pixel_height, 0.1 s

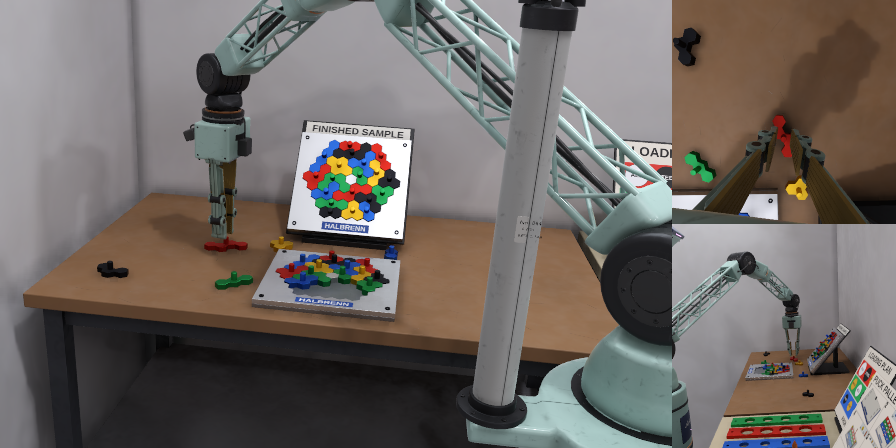R -225 554 1505, -1 100 0, 27 0 96, 26. Base. Camera 609, 2 34 94, 100 -5 0

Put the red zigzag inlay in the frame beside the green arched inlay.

R222229044500500500500 B500500500
